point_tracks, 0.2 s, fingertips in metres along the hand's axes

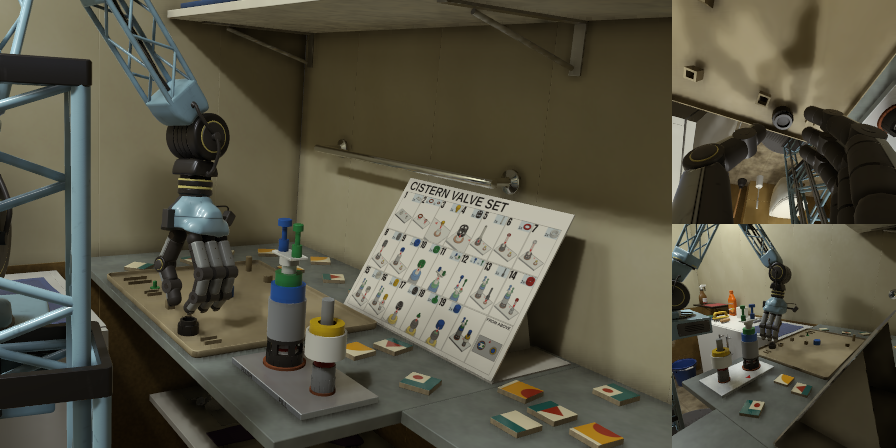R -255 126 1238, -6 100 4, 82 7 -57, 48, tips 0 -36 176, 30 34 178, 0 35 178, -30 34 178. Base. Camera 447, 6 -98 -19
0: (192.0, 226.7, 1.233)
1: (174.8, 292.9, 1.257)
2: (202.0, 298.0, 1.218)
3 thumb: (0.000, -0.036, 0.176)
4 index: (0.030, 0.034, 0.178)
5 middle: (0.000, 0.035, 0.178)
6 ring: (-0.030, 0.034, 0.178)
base: (0.000, 0.000, 0.000)

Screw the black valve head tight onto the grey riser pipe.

0: (191.9, 228.4, 1.234)
1: (174.9, 294.5, 1.258)
2: (201.9, 299.8, 1.219)
3 thumb: (0.000, -0.037, 0.176)
4 index: (0.030, 0.035, 0.178)
